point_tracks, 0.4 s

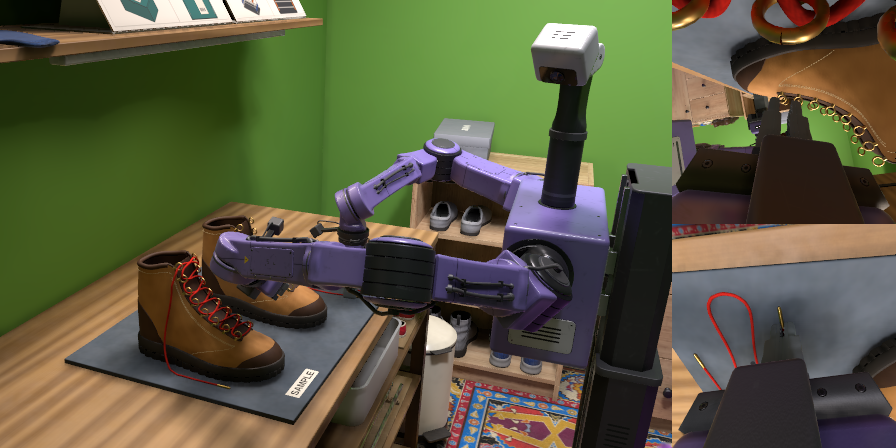R 32 153 1508, -3 94 34, -25 32 -91, 3. L -114 119 1310, 24 30 92, -77 -52 37, 12. Base. Camera 671, 4 -94 -34
0: (351.8, 241.2, 1.467)
1: (350.6, 288.7, 1.518)
2: (348.3, 293.0, 1.497)
10: (254.9, 269.3, 1.199)
11: (270.6, 279.3, 1.316)
12: (282.7, 288.3, 1.304)
base: (0.000, 0.000, 0.000)

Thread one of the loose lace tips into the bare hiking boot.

0: (352.9, 223.7, 1.443)
1: (351.1, 273.2, 1.491)
2: (347.4, 276.3, 1.474)
10: (254.9, 269.2, 1.199)
11: (270.6, 279.3, 1.316)
12: (282.8, 288.3, 1.304)
